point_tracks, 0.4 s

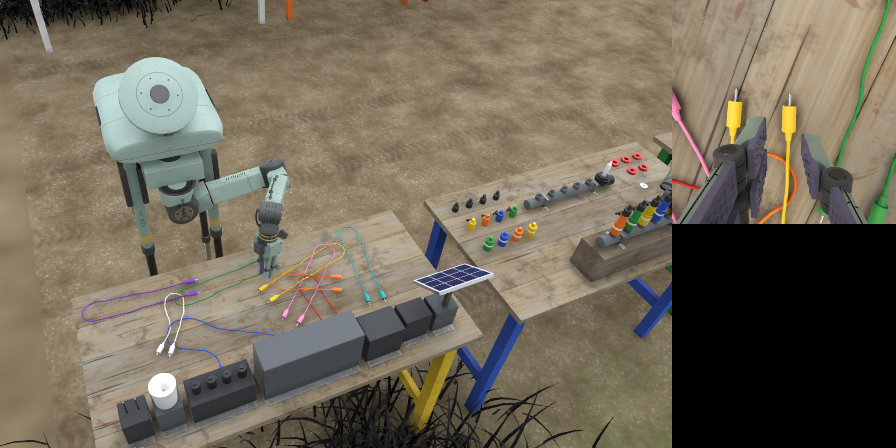R -244 162 1920, -15 81 57, -73 -47 49, 26. Base. Camera 2399, 7 -70 -71
0: (266.6, 242.6, 1.852)
1: (268.3, 273.8, 1.908)
2: (259.3, 266.9, 1.931)
base: (0.000, 0.000, 0.000)

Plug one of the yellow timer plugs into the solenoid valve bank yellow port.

0: (267.1, 245.2, 1.861)
1: (268.7, 276.2, 1.918)
2: (259.8, 269.2, 1.940)
